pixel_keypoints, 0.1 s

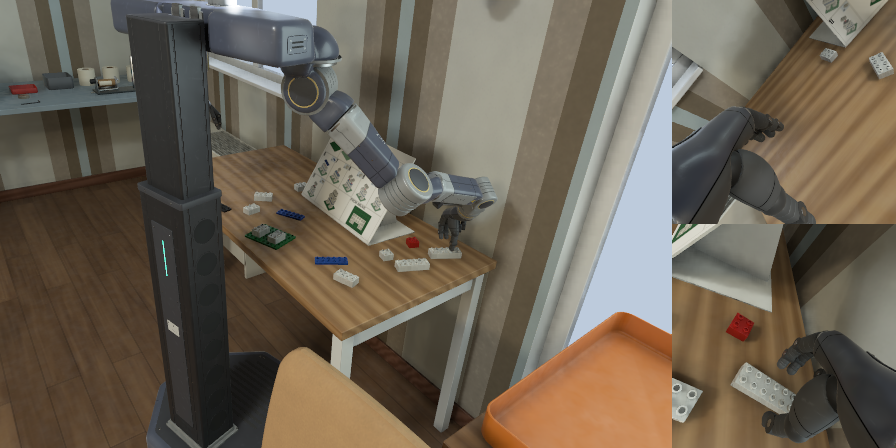R 334 50 1470, -6 88 47, -14 -47 87, 53, tips 15 13 124, 23 81 125, 6 81 125, -10 40 66, -22 39 60. L -499 -363 1840, -5 88 46, -95 9 -29, 96, tips 15 12 123, 21 -106 124, 4 -106 125, -13 -107 122, -28 -104 102. Base. Camera 765, 6 -88 -46

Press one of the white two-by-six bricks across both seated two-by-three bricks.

R617469502615534499606514505t500499500i500500500m500500500r500500500l500500500 L365306502351355502383353502
